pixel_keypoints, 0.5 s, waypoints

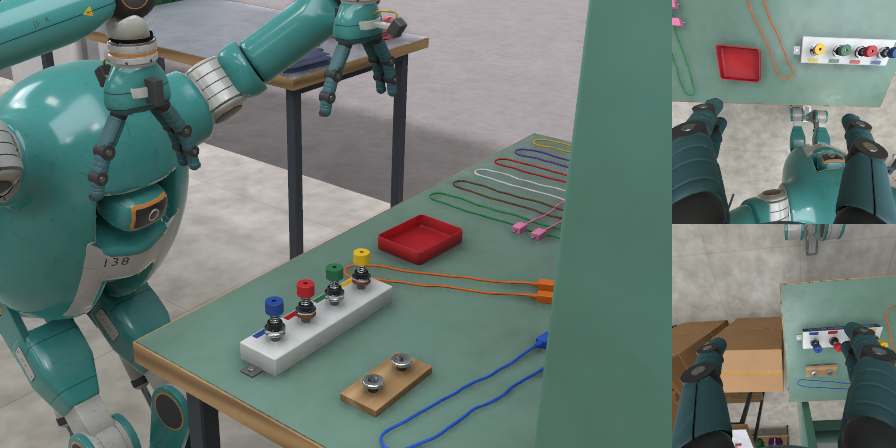R -251 -68 1146, 0 91 42, 66 -32 68, 126, tips 0 -75 146, 12 74 147, -12 74 147. L 33 -200 1364, 0 91 42, -66 32 -68, 126, tips 0 75 145, 12 -74 147, -12 -74 147. Base. Camera 704, 0 -91 -42

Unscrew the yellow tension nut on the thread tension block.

R301289500 L521193500 B600471501
